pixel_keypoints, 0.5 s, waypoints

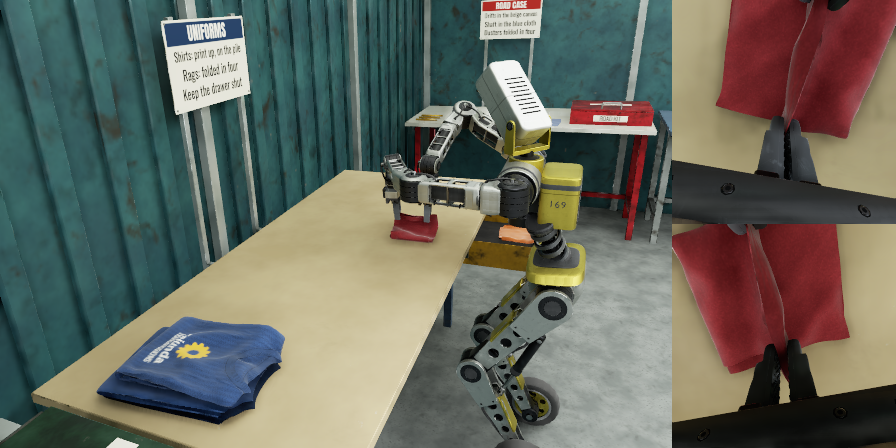R 334 -22 1971, 4 89 46, 37 -44 82, 10. L 231 -31 2013, 13 90 42, -36 44 -83, 3. Base. Camera 1620, -5 -93 -37

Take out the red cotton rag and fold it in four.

R592447504590493507591490502 L559444505559490503562484507 B500500500
